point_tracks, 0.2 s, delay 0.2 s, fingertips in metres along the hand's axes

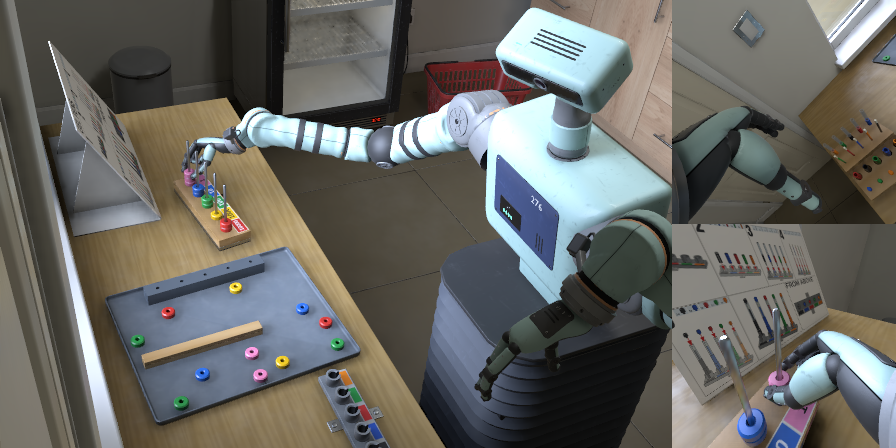R -338 -121 1856, -55 83 3, -69 -48 54, 12, tips 13 23 105, 12 58 106, 5 37 55. L 216 179 945, -6 79 62, 92 -20 34, 81, tips 13 10 103, 18 -89 104, 3 -90 105. Base. Camera 1137, 6 -78 -62
0: (217.5, 127.2, 1.853)
1: (193.1, 173.6, 1.848)
2: (184.9, 167.4, 1.865)
3 thumb: (0.013, 0.023, 0.105)
4 index: (0.012, 0.058, 0.106)
5 middle: (0.005, 0.037, 0.055)
10: (540.5, 300.7, 0.871)
11: (553.7, 363.6, 0.963)
12: (481.9, 386.1, 0.928)
13 thumb: (0.013, 0.010, 0.103)
14 index: (0.018, -0.089, 0.104)
15 middle: (0.003, -0.090, 0.105)
base: (0.000, 0.000, 0.000)

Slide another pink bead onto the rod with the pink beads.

0: (227.6, 119.4, 1.855)
1: (204.4, 166.6, 1.847)
2: (193.9, 158.9, 1.869)
3 thumb: (0.013, 0.017, 0.105)
4 index: (0.012, 0.063, 0.105)
5 middle: (0.005, 0.037, 0.057)
10: (540.2, 300.9, 0.871)
11: (553.5, 363.8, 0.962)
12: (481.6, 386.3, 0.928)
